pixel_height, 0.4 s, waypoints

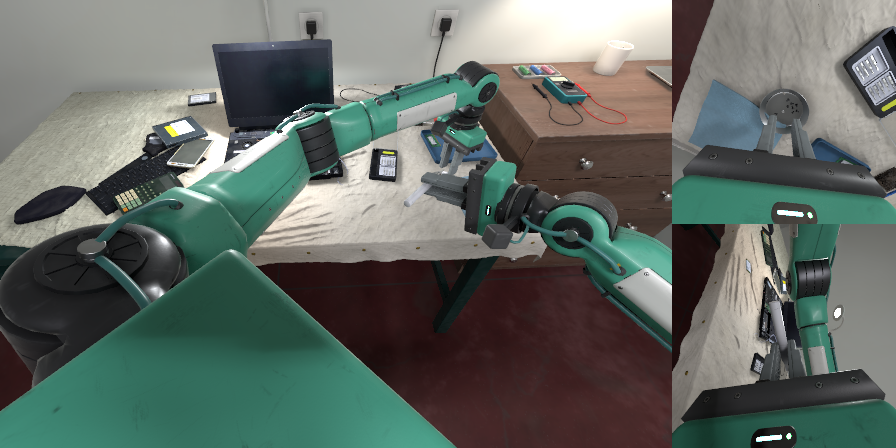R 158 353 391, -72 26 65, -19 -97 18, 11. L 285 503 624, 2 100 -2, -48 2 88, 22. Camera 578, 0 76 65, 100 0 0

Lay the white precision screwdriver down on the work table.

R428183224500500500489 L446136165495492496508
